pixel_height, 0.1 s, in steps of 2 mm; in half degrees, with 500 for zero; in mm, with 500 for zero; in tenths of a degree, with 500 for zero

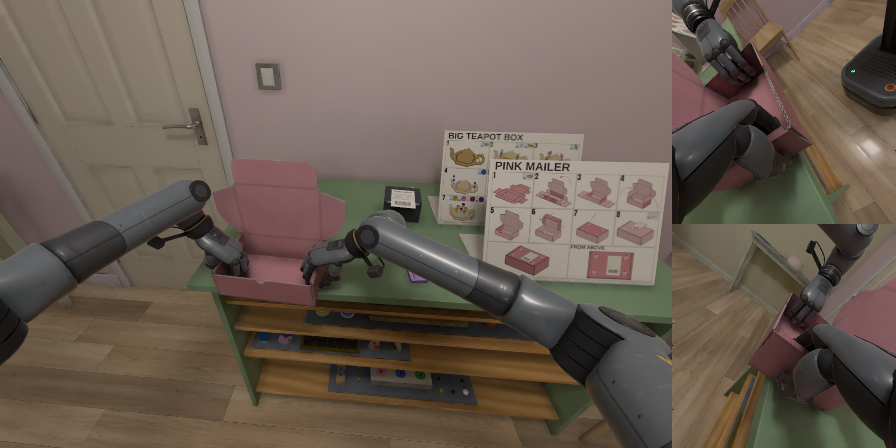R -40 496 468, -19 98 4, -96 -20 18, 4, tips 16 41 120, 25 61 123, 6 62 123, -14 64 120. L -272 504 492, -15 99 2, -98 -16 10, 4, tips 13 -35 122, 24 -55 123, 6 -57 122, -14 -57 120. Base. Camera 1322, 0 57 82, 100 0 0

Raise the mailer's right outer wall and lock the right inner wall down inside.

R319282413500500501496t504520491i499485494m500491497r500495498 L227280405500500500496t506472488i499511495m500503499r500504498 B500500500
